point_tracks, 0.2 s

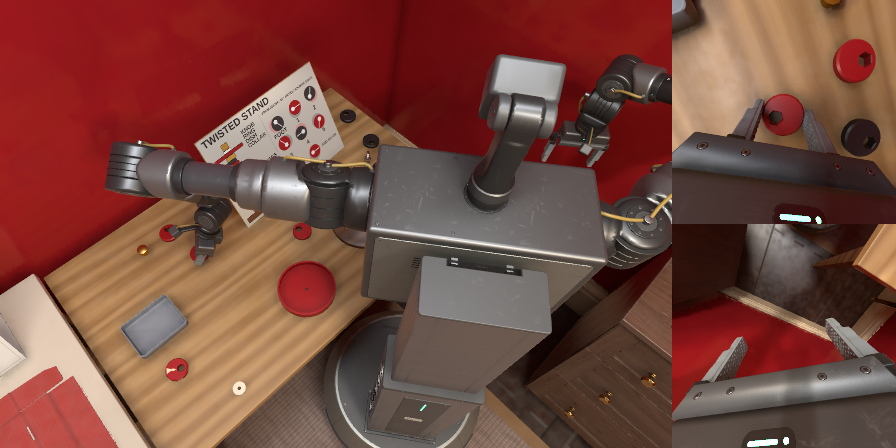R 635 -179 1293, 1 51 86, -99 -13 9, 110. L -391 79 1345, -40 52 76, -14 -85 51, 54. Base. Camera 1210, -1 -51 -86
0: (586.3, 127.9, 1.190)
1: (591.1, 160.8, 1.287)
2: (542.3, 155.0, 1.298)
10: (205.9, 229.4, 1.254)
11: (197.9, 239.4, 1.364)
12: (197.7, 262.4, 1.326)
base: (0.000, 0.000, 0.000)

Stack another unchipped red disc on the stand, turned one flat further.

0: (586.4, 127.9, 1.190)
1: (591.1, 160.8, 1.287)
2: (542.3, 155.0, 1.299)
10: (206.8, 228.0, 1.249)
11: (198.7, 239.6, 1.356)
12: (198.6, 259.6, 1.323)
